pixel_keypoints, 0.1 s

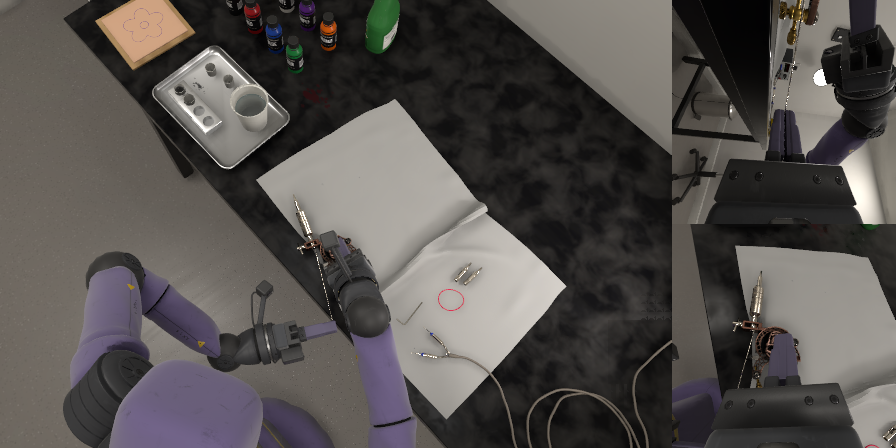R 6 39 1023, -23 -56 80, 84 -53 -13, 0. L -11 177 1015, 97 -22 8, -1 -37 -93, 1. Camera 1034, 1 -33 -94

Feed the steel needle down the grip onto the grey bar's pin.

R520600500497538500509527500 L425677500492650503493653498
